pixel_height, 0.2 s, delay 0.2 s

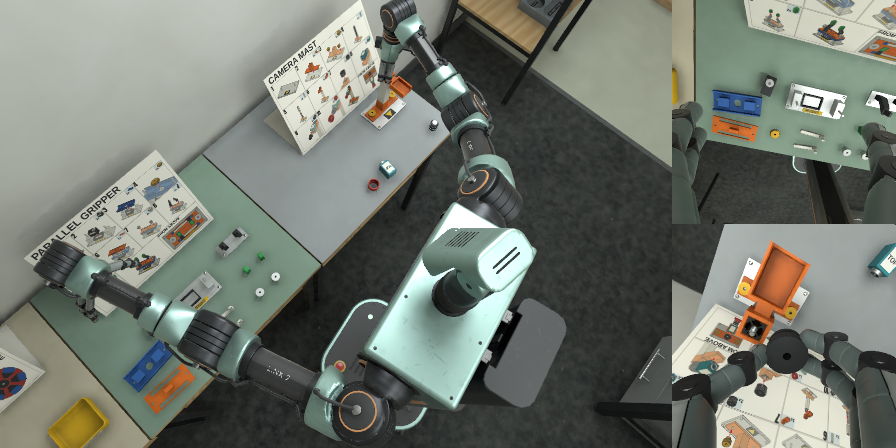R 187 1195 910, 0 100 -1, -21 -1 -98, 23, tips 0 -20 145, 12 21 146, -12 20 146. L -491 1128 232, 0 100 0, 54 0 84, 126, tips 0 75 145, 12 -74 147, -12 -74 147. Base. Camera 1434, 3 94 33, 100 -3 0

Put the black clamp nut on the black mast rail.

R390062242501467499485t500528487i500477491m500477490 L111288306 B500500500
